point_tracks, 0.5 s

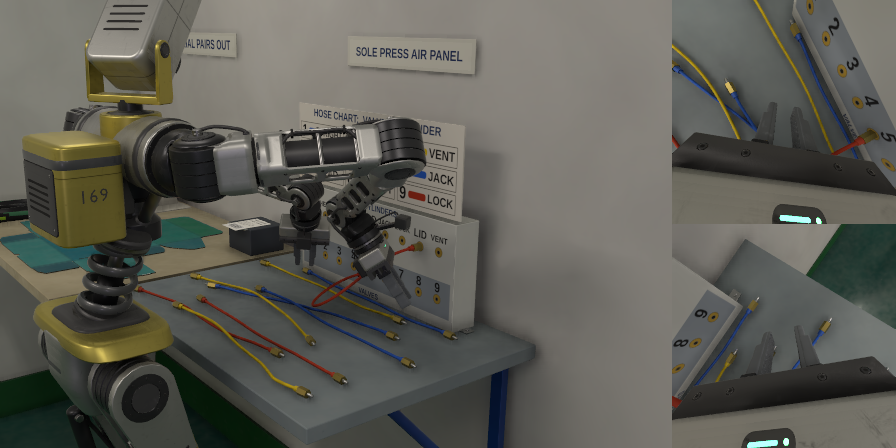R 131 143 1495, 54 83 12, -12 22 -97, 30. L -72 81 1785, -4 71 70, 100 7 -1, 21. Base. Camera 617, 1 -97 -25
0: (369.6, 245.5, 1.480)
1: (403.2, 293.0, 1.519)
2: (402.2, 301.1, 1.471)
10: (304.5, 221.0, 1.701)
11: (312.6, 258.7, 1.785)
12: (295.0, 257.5, 1.785)
base: (0.000, 0.000, 0.000)

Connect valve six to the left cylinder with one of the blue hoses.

0: (368.6, 273.9, 1.456)
1: (404.6, 324.8, 1.477)
2: (396.3, 333.7, 1.433)
10: (292.5, 228.0, 1.718)
11: (291.4, 263.4, 1.807)
12: (274.5, 264.2, 1.793)
